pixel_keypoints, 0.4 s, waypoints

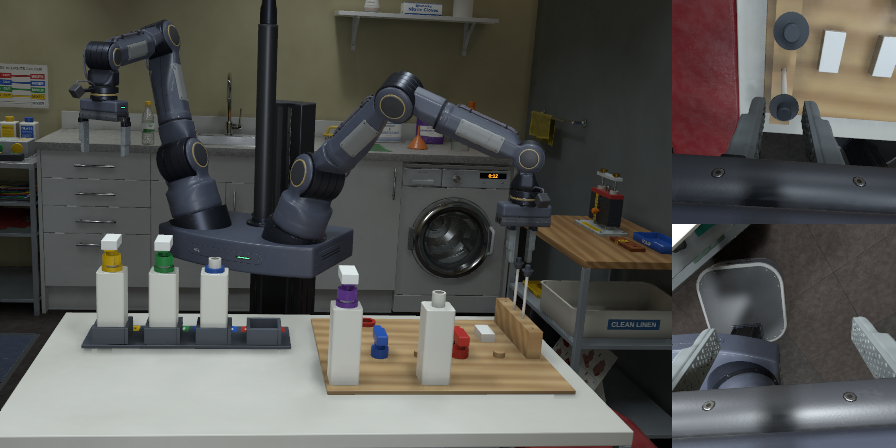R -564 -182 1958, -5 97 22, -91 -13 39, 110. L 407 73 1786, -5 98 21, -99 -3 -11, 30. Base. Camera 635, 5 -97 -22

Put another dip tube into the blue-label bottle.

R269314500291392500249384500 L686468500676547501685547499 B500500500
